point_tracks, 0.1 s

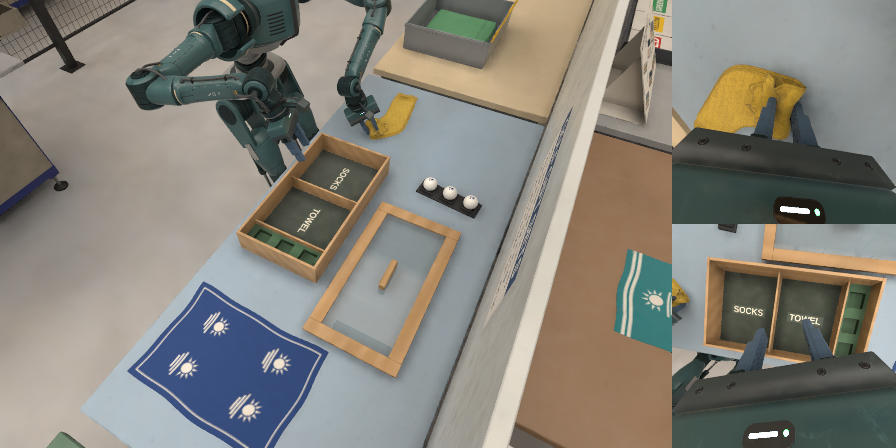R -89 -198 1107, 43 59 68, -14 79 -60, 50. L 128 -341 1501, 42 47 78, -88 42 22, 22. Base. Camera 1009, -2 -61 -80
0: (277.7, 113.1, 1.025)
1: (303.8, 139.4, 1.128)
2: (298.8, 157.3, 1.086)
10: (358.1, 104.9, 1.408)
11: (365.4, 130.8, 1.505)
12: (375.9, 125.2, 1.496)
base: (0.000, 0.000, 0.000)

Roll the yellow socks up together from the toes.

0: (278.0, 113.4, 1.025)
1: (304.1, 139.5, 1.128)
2: (299.0, 157.5, 1.086)
10: (359.7, 106.1, 1.413)
11: (367.6, 131.4, 1.510)
12: (376.5, 126.7, 1.502)
